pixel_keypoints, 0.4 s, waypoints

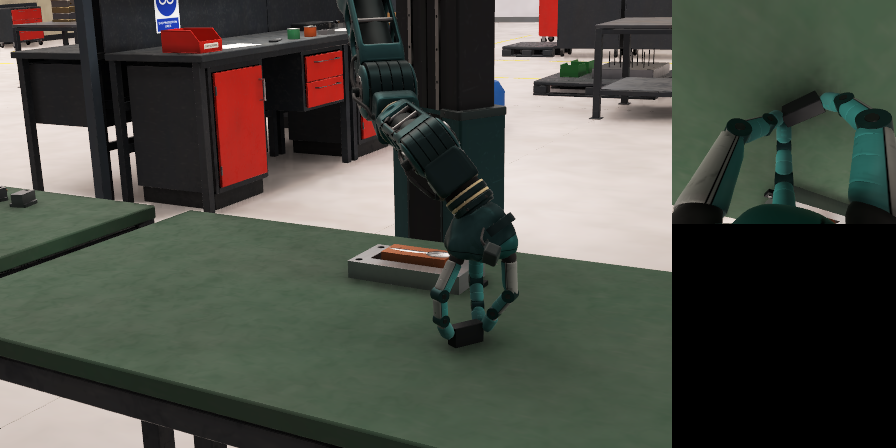R 196 128 1271, 4 96 27, -87 -10 49, 32, tips 0 -9 154, 47 27 153, -8 5 154. Base. Camera 497, -4 -96 -26

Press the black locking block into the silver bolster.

R642508499655637502630632496t500506497i481488497m509495495 B500500500
